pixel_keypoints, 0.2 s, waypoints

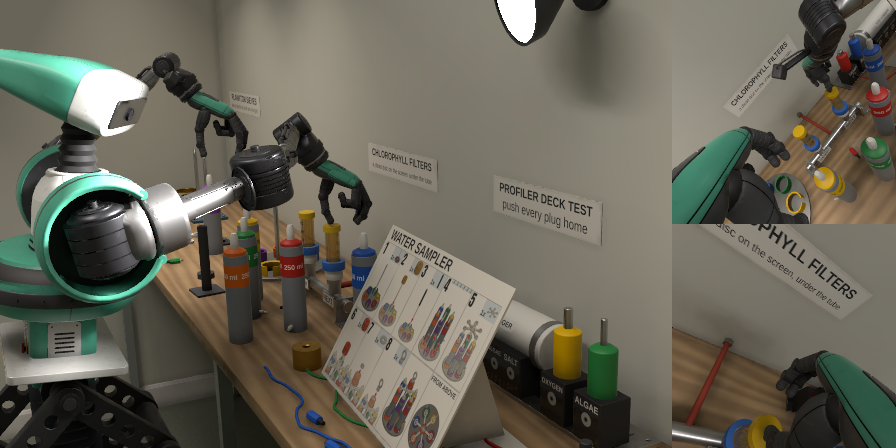R 16 -13 1799, 3 97 24, 99 -6 14, 42, tips 16 20 123, 24 76 125, 6 76 125, -10 40 66, -21 39 59. L -260 -167 1895, 5 97 24, -100 7 -6, 62, tips 16 -8 124, 24 -86 126, 6 -86 126, -10 -40 66, -21 -39 60. Base. Camera 623, -4 -97 -23

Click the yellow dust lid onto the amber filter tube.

R506424505492507503523503504t497497502i500500500m500501500r500500500l500500500 L382310502369391502405388502t501500500i500500500m499499500r500500499l500500500 B500500500
